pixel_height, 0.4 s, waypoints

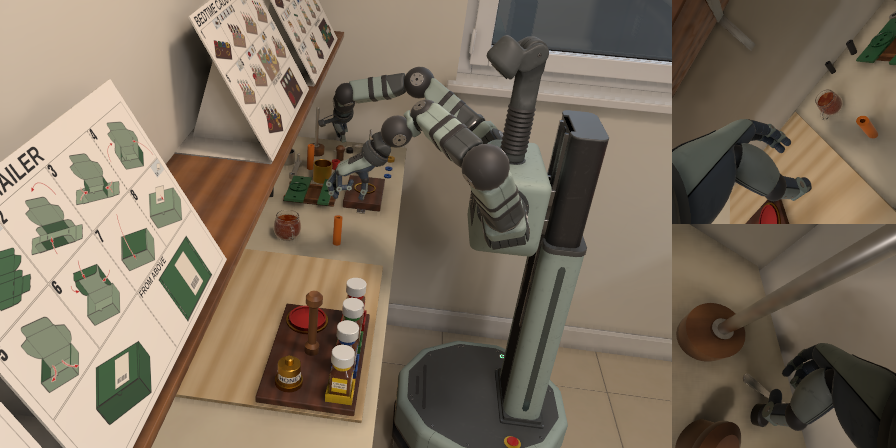R 72 940 2169, 23 97 6, -26 1 97, 13, tips 14 22 90, 14 57 91, 5 37 62, -8 34 55. L 74 766 1450, 0 100 0, 99 0 -14, 47, tips 13 -10 105, 20 -69 106, 5 -69 105, -9 -34 55. Base. Camera 977, 3 51 86, 100 -6 0

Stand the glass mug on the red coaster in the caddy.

R344131076497488507499t500500500i500500500m500500500r500500500 L334196185500500500529t500515500i500484500m500484500r500500500
